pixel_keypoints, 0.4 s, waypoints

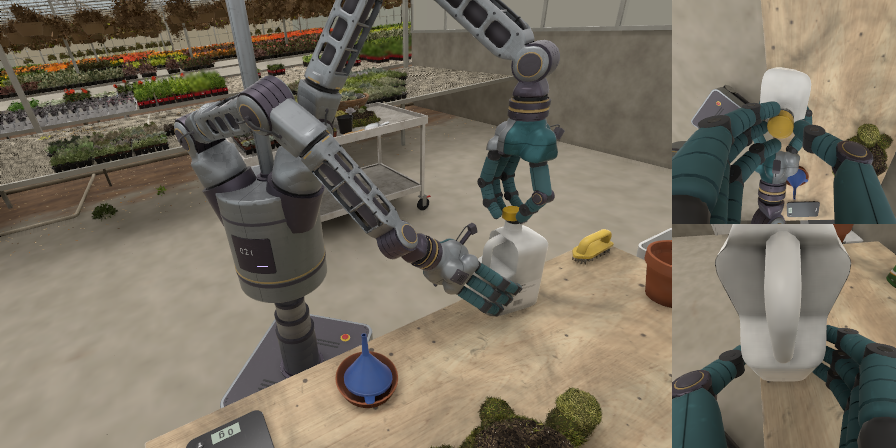R 431 165 1064, 81 36 45, 28 44 -85, 109, tips 0 -70 232, 37 68 235, 0 67 235, -37 64 235. L 454 -39 964, 9 87 48, 40 41 -82, 41, tips 0 30 231, 37 -18 231, 0 -39 235, -37 -17 232. Camera 784, -10 -87 -49

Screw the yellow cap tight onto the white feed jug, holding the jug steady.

R621565502638568496663603508t500517498i500489499m500487499r500488499 L683411501684482506669473493t500487496i500503499m500521494r500500500
